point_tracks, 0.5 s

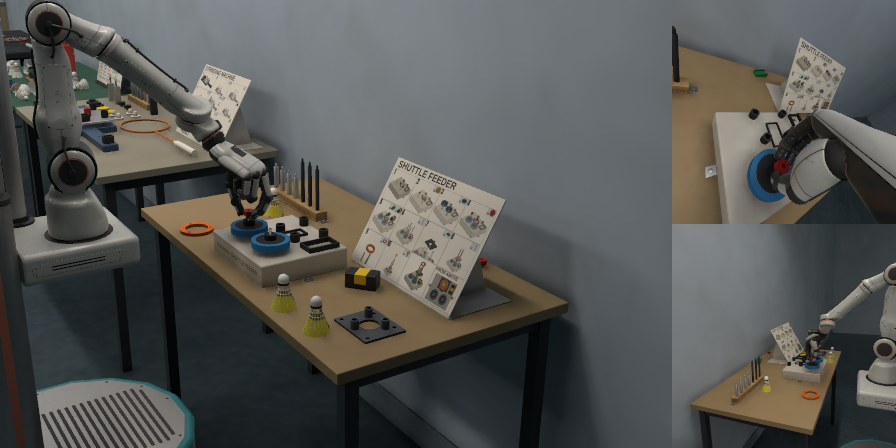R -234 -38 2258, 0 94 34, 97 9 -24, 21, tips 22 46 176, 33 87 177, 8 89 178, -14 57 85, -30 57 77. Base. Camera 875, 0 -94 -35
0: (245.8, 165.4, 2.217)
1: (240.1, 208.0, 2.263)
2: (254.6, 209.3, 2.253)
3: (0.022, 0.046, 0.176)
4: (0.033, 0.087, 0.177)
5: (0.008, 0.089, 0.178)
6: (-0.014, 0.057, 0.085)
7: (-0.030, 0.057, 0.077)
base: (0.000, 0.000, 0.000)

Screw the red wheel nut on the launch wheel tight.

0: (246.0, 165.5, 2.217)
1: (243.5, 207.8, 2.265)
2: (251.4, 209.5, 2.252)
3: (0.022, 0.058, 0.172)
4: (0.033, 0.083, 0.175)
5: (0.009, 0.081, 0.175)
6: (-0.015, 0.060, 0.080)
7: (-0.030, 0.059, 0.073)
